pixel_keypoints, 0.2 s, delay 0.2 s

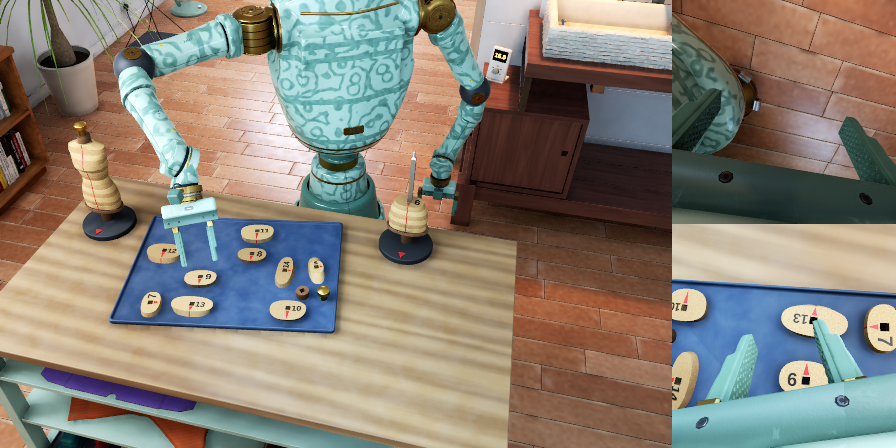R -289 72 1321, 19 98 3, -96 19 -19, 53. L 355 -51 2218, 0 76 65, 98 14 -16, 110. Base. Camera 1862, 0 -76 -65

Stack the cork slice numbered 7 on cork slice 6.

R316502498336586492301589500 L602437500 B500500500
